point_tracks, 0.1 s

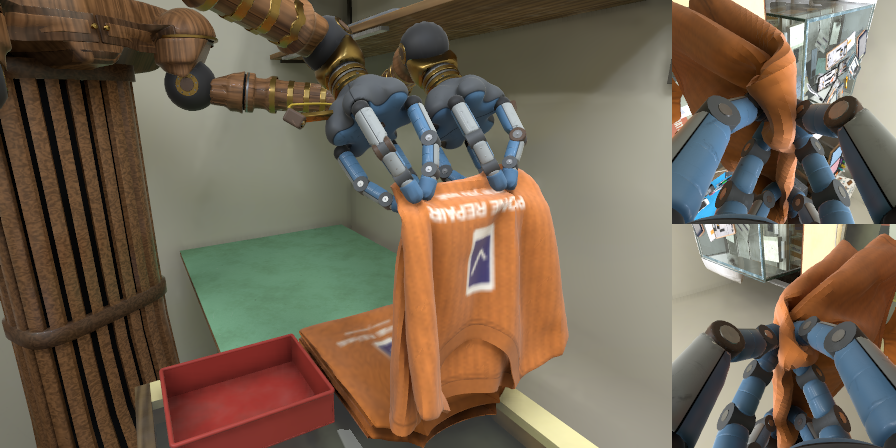R 98 -38 530, 40 83 -40, 42 22 88, 10, tips 0 -12 179, 15 1 181, -1 17 181, -11 -3 179. L 221 -57 585, 26 85 -46, 85 -43 -31, 10, tips 0 13 179, 17 -3 180, 2 -16 180, -12 2 179. Base. Camera 1377, -3 -96 -28
0: (372.1, 122.4, 0.578)
1: (410.3, 188.9, 0.517)
2: (416.5, 195.8, 0.543)
3: (0.000, -0.012, 0.179)
4: (0.015, 0.001, 0.181)
5: (-0.001, 0.017, 0.181)
6: (-0.011, -0.003, 0.179)
10: (460.7, 118.0, 0.640)
11: (505.7, 177.1, 0.580)
12: (484.9, 186.8, 0.589)
13: (0.000, 0.013, 0.179)
14: (0.017, -0.003, 0.180)
15: (0.002, -0.016, 0.180)
16: (-0.012, 0.002, 0.179)
base: (0.000, 0.000, 0.000)

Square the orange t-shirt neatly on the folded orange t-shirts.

0: (380.2, 125.1, 0.561)
1: (421.9, 195.3, 0.504)
2: (425.8, 199.9, 0.522)
3: (0.000, 0.004, 0.169)
4: (-0.011, 0.000, 0.163)
5: (0.000, -0.011, 0.163)
6: (0.012, 0.000, 0.164)
10: (470.0, 120.4, 0.623)
11: (514.2, 182.8, 0.565)
12: (499.7, 189.6, 0.571)
13: (0.000, -0.004, 0.169)
14: (-0.010, 0.000, 0.164)
15: (0.000, 0.009, 0.164)
16: (0.011, 0.000, 0.164)
